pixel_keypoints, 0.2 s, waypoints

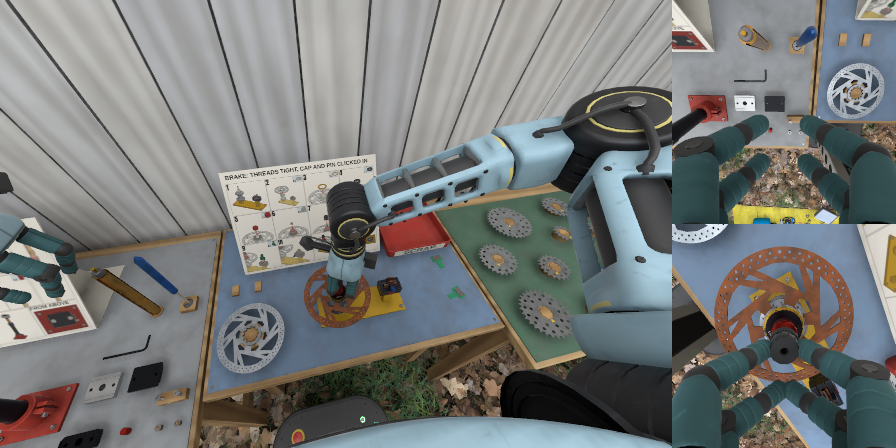R 22 127 514, 1 65 76, 29 -72 63, 15, tips 19 -15 130, 19 16 131, -19 6 127, -19 -4 127. L -410 79 332, 0 66 75, 98 -16 14, 24, tips 19 20 131, 19 -20 131, -19 -20 131, -19 20 131. Base. Camera 1402, 0 -66 -76

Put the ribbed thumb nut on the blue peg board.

R508527527510578535503570511t500519492i500474487m500485492r500514492 L119500501227579502188588500t500500500i500500500m500500500r500500500
